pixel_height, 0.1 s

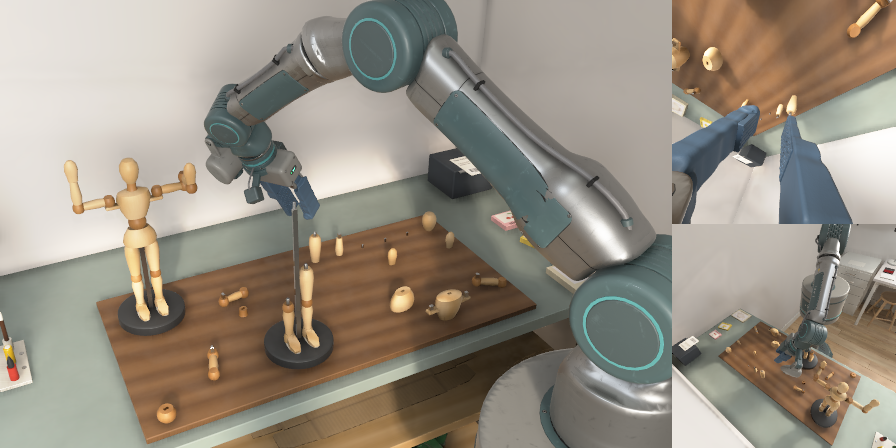R -79 660 1169, 34 87 37, -83 9 55, 32. Camera 844, 0 51 86, 100 0 0

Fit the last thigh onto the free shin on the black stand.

R293222130504495499500
